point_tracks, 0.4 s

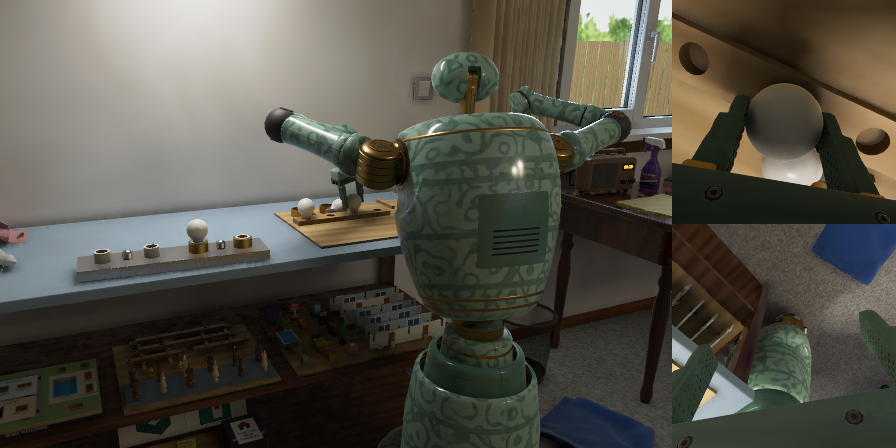R 594 -193 1927, -2 96 28, 100 3 -5, 110. L 55 -72 1883, 15 91 38, -81 33 -48, 52. Base. Camera 522, 1 -96 -28
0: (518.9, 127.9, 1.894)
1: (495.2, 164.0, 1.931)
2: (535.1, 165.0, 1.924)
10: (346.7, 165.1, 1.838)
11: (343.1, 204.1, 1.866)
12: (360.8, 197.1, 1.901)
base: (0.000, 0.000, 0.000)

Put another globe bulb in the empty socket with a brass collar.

0: (518.8, 127.9, 1.894)
1: (495.1, 163.9, 1.931)
2: (535.1, 165.0, 1.924)
10: (343.4, 152.9, 1.817)
11: (340.9, 192.1, 1.846)
12: (356.1, 186.3, 1.877)
